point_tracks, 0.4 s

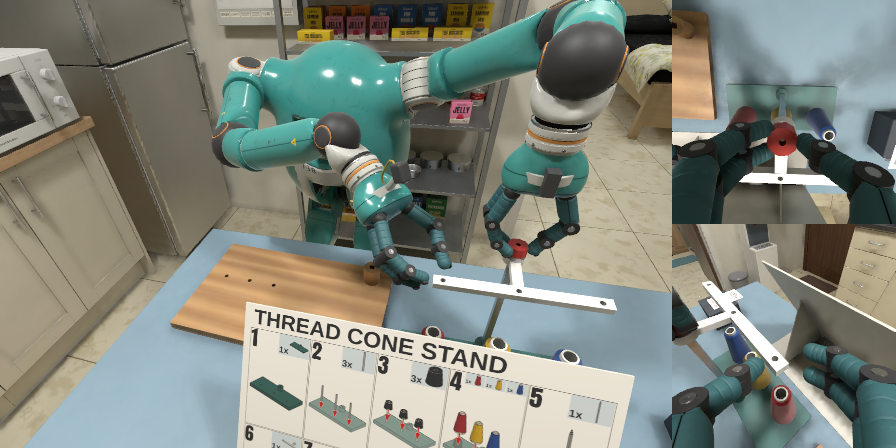R 125 59 489, 53 82 -24, -80 38 -47, 34, tips 0 -26 146, 12 25 147, -12 25 147. L 253 27 496, 5 80 60, 96 12 -25, 19, tips 0 19 145, 12 -18 146, -12 -16 146. Base. Camera 1409, -4 -80 -60
0: (378.1, 195.7, 0.517)
1: (440.5, 257.7, 0.502)
2: (413.5, 275.2, 0.476)
3: (0.000, -0.026, 0.146)
4: (0.012, 0.025, 0.147)
5: (-0.012, 0.025, 0.147)
10: (544.8, 164.8, 0.424)
11: (534.5, 244.8, 0.491)
12: (504.0, 241.0, 0.501)
13: (0.000, 0.019, 0.145)
14: (0.012, -0.018, 0.146)
15: (-0.012, -0.016, 0.146)
base: (0.000, 0.000, 0.000)

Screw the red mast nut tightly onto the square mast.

0: (377.5, 202.0, 0.517)
1: (440.0, 264.2, 0.501)
2: (412.9, 282.0, 0.476)
10: (543.1, 166.3, 0.423)
11: (524.5, 249.2, 0.486)
12: (511.4, 239.1, 0.504)
13: (0.000, 0.012, 0.142)
14: (0.012, -0.012, 0.144)
15: (-0.012, -0.011, 0.144)
